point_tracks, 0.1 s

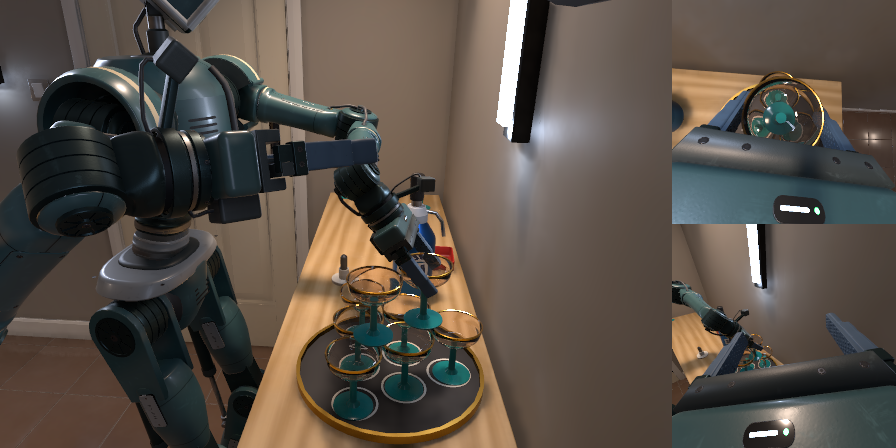R -12 -62 444, 81 -16 56, 57 3 -82, 110. L 161 86 802, 61 78 15, -25 37 -89, 89. Base. Camera 588, -1 -93 -37
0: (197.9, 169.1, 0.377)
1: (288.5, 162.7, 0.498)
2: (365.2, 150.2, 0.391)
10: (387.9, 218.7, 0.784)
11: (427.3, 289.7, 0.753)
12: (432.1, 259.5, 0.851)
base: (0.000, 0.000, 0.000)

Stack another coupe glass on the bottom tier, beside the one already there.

0: (197.9, 168.9, 0.377)
1: (288.4, 162.6, 0.498)
2: (365.1, 150.0, 0.391)
10: (387.8, 222.0, 0.786)
11: (426.7, 295.2, 0.749)
12: (432.1, 260.8, 0.859)
